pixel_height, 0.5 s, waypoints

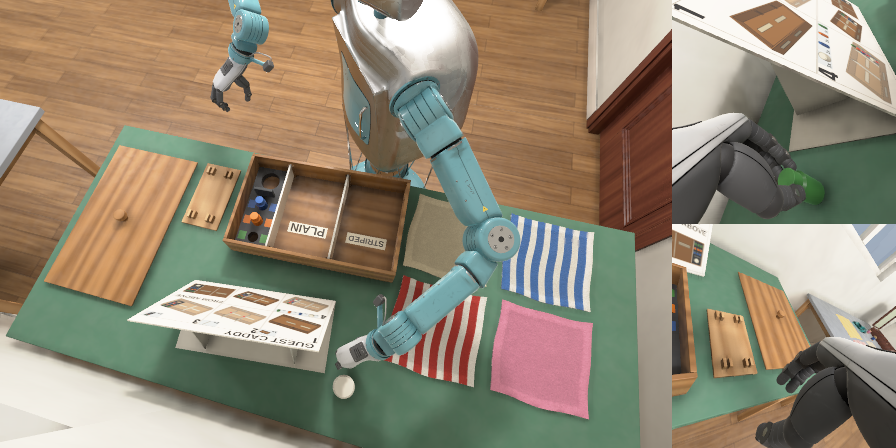R -324 850 727, 0 100 0, -90 0 -44, 50, tips 15 15 124, 21 79 126, 4 79 126. L -2 996 45, 0 100 0, 90 0 44, 16, tips 16 -29 124, 21 -60 125, 4 -60 125. Base. Camera 1063, -4 93 37, 100 4 0

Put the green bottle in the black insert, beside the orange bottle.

R236101213500500500501t500500500i500500500m500500500 L357345114500500500485t502481494i499514495m501508497 B500500500
